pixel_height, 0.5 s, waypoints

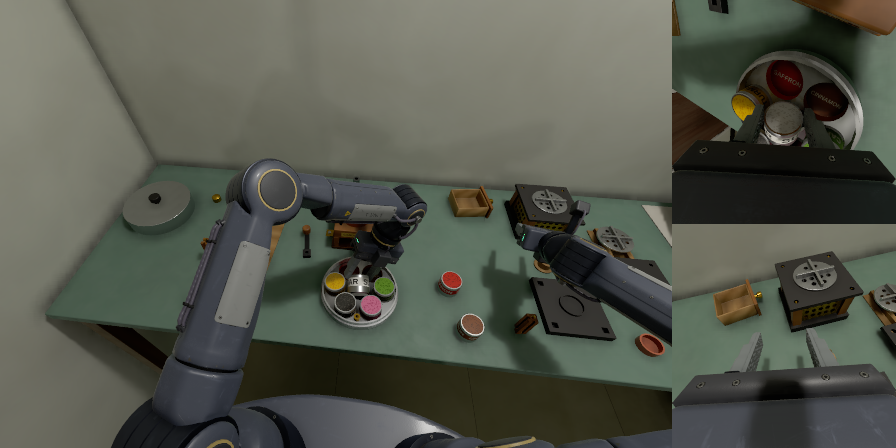R 482 591 481, 25 57 78, 95 0 -30, 57. L 56 671 409, -39 90 -19, 90 42 11, 51. Base. Head 7 49. Camera 720, 0 76 65, 100 0 0

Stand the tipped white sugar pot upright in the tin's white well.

R533230129 L360262105512507505494 B500500500
